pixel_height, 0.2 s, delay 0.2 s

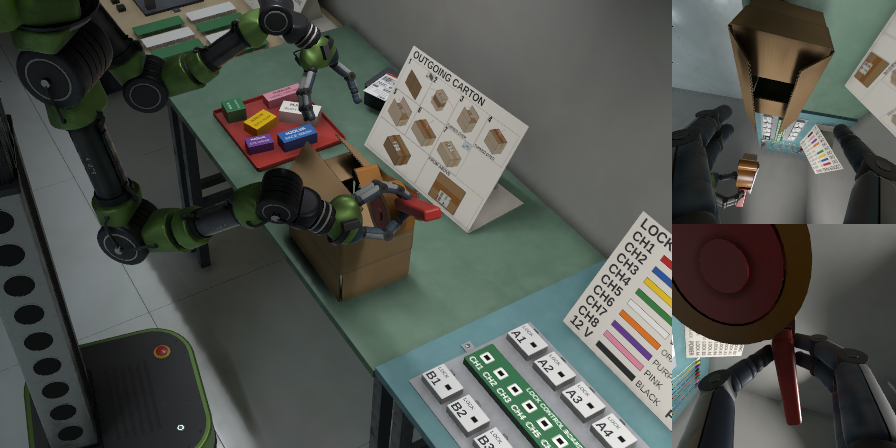R 135 1086 1189, 93 1 37, -17 -88 44, 15, tips 0 -16 144, 12 16 145, -12 17 146. L 7 1161 1594, 28 83 -49, 83 5 56, 111, tips 0 65 145, 12 -64 147, -12 -64 147. Base. Camera 1513, 1 69 72, 100 -1 0

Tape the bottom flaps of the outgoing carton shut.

R403204425501500500485t500528485i500477489m500474487 L333105350500500500501t500500501i500500500m500500500 B486510482
